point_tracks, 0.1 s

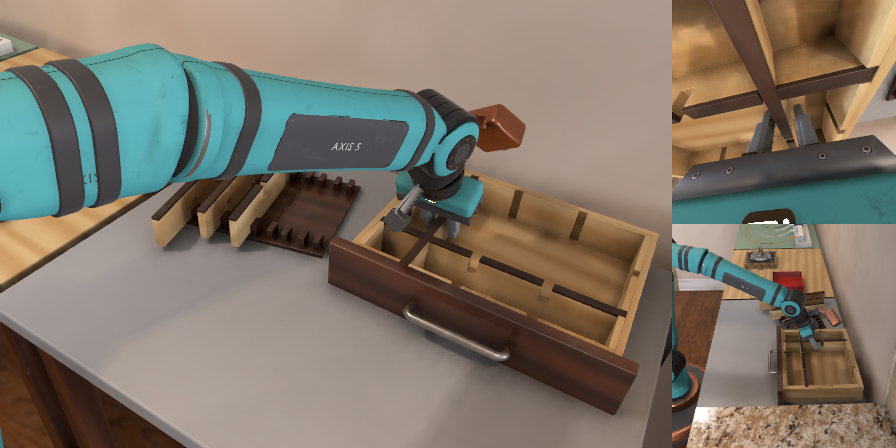R 160 2 888, 19 49 85, -85 -35 40, 28. Camera 588, 4 -79 -62
0: (437.1, 180.6, 0.786)
1: (455.4, 230.2, 0.878)
2: (426.4, 219.0, 0.897)

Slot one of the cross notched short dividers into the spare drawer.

0: (437.1, 180.7, 0.786)
1: (457.8, 231.2, 0.876)
2: (424.1, 218.2, 0.899)
